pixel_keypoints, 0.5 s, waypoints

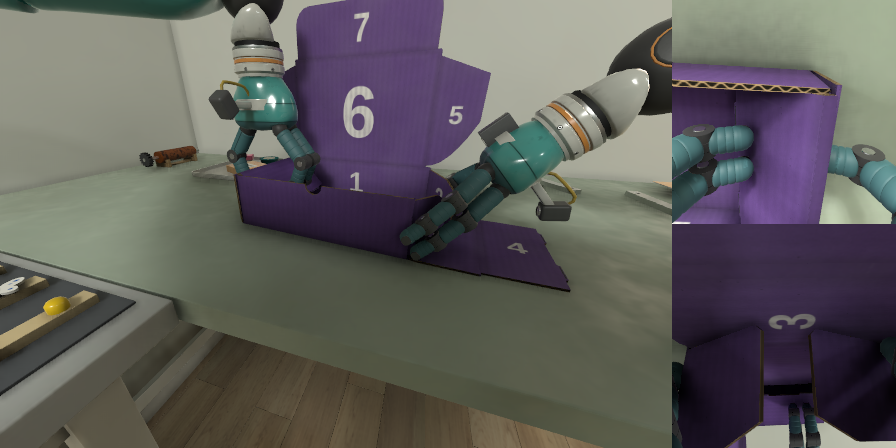R 111 -12 333, -69 50 52, -36 40 -85, 126, tips 0 -80 143, 12 76 145, -12 86 140. L -94 -50 382, 0 91 42, -91 -17 37, 39, tips 0 29 129, 12 -27 130, -12 -27 130. Base. Head 13 25. Camera 953, 0 -91 -42

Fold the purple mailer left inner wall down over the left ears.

R682397504587459502579521501t500503501i500499500m500496502 L424319509424448498445454518t500495499i500505499m500505499 B500500500 E502500
